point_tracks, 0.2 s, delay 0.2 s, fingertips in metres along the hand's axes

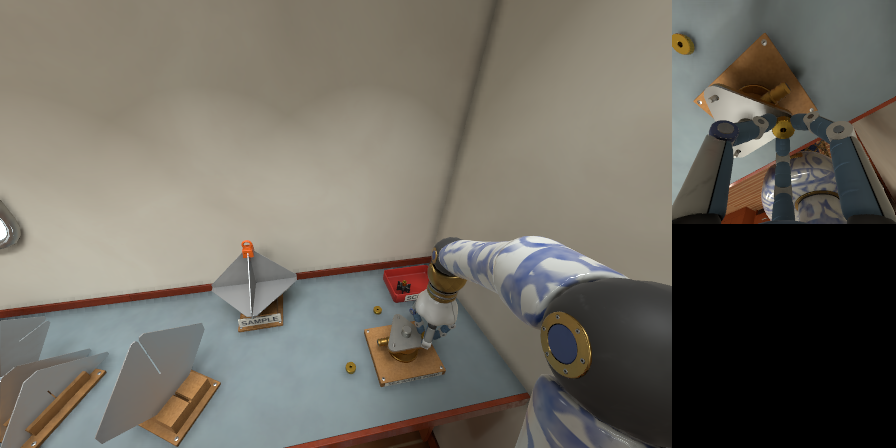R 225 273 626, 0 84 54, 56 45 -70, 19, tips 0 -18 146, 15 8 146, -16 7 146. Base. Camera 668, 0 -84 -54
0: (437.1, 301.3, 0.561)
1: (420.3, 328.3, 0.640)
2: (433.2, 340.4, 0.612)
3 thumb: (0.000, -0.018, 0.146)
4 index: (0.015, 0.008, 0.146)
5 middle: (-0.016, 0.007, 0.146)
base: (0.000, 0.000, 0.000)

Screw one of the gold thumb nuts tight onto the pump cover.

0: (437.6, 301.1, 0.560)
1: (424.8, 329.8, 0.635)
2: (429.7, 338.9, 0.615)
3 thumb: (0.000, -0.003, 0.138)
4 index: (-0.002, -0.001, 0.136)
5 middle: (0.001, -0.003, 0.135)
